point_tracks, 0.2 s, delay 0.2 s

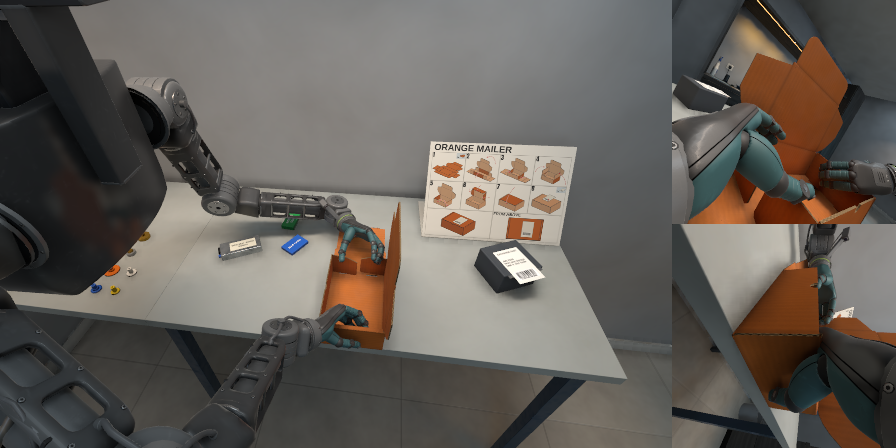R 52 268 794, 77 54 33, 20 -70 68, 7, tips 20 32 125, 20 52 123, 4 55 123, -12 56 120. L 61 94 916, -13 83 -54, -90 12 42, 75, tips 28 -4 125, 21 -94 126, 4 -95 125, -12 -95 121. Base. Camera 1607, -2 -75 -66
0: (316.7, 313.1, 0.754)
1: (355.9, 341.2, 0.784)
2: (357.7, 330.6, 0.803)
3: (0.020, 0.032, 0.125)
4: (0.020, 0.052, 0.123)
5: (0.004, 0.055, 0.123)
6: (-0.012, 0.056, 0.120)
10: (361.3, 221.1, 0.980)
11: (341.5, 258.8, 0.936)
12: (373.7, 256.0, 0.896)
13: (0.028, -0.004, 0.125)
14: (0.021, -0.094, 0.126)
15: (0.004, -0.095, 0.125)
16: (-0.012, -0.095, 0.121)
base: (0.000, 0.000, 0.000)

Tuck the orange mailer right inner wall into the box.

0: (313.6, 317.5, 0.757)
1: (354.3, 341.9, 0.790)
2: (355.6, 333.9, 0.804)
3: (0.017, 0.053, 0.117)
4: (0.020, 0.049, 0.122)
5: (0.004, 0.056, 0.123)
6: (-0.012, 0.055, 0.120)
10: (359.9, 223.0, 0.983)
11: (339.5, 260.9, 0.940)
12: (372.9, 257.8, 0.898)
13: (0.015, 0.000, 0.124)
15: (0.004, -0.094, 0.125)
16: (-0.013, -0.095, 0.122)
